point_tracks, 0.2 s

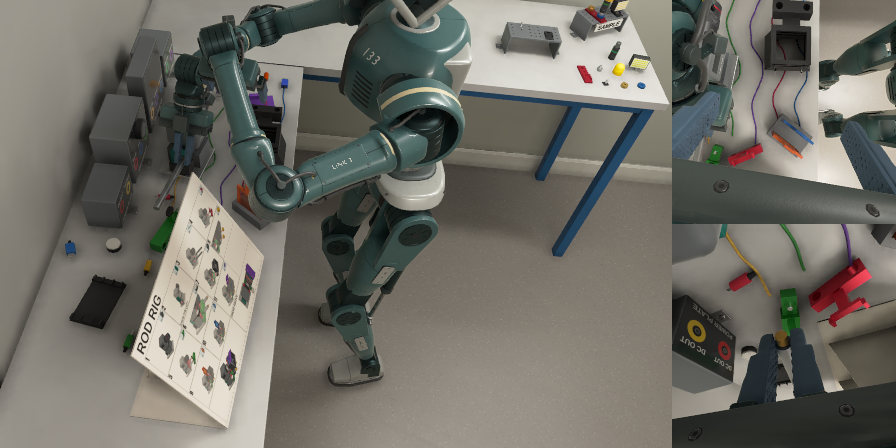R -357 -152 1490, -19 90 40, 97 23 -6, 13. L -210 -283 1361, 1 22 97, 97 24 -7, 106. Base. Camera 1226, 10 -63 -77
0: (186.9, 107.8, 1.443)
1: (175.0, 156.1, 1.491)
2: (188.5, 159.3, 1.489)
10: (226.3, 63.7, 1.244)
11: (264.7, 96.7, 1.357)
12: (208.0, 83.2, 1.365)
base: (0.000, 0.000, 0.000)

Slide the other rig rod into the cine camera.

0: (186.7, 108.0, 1.442)
1: (177.6, 156.9, 1.491)
2: (185.8, 158.9, 1.489)
10: (226.2, 64.0, 1.243)
11: (264.5, 96.9, 1.356)
12: (207.9, 83.4, 1.364)
base: (-0.004, -0.006, 0.000)
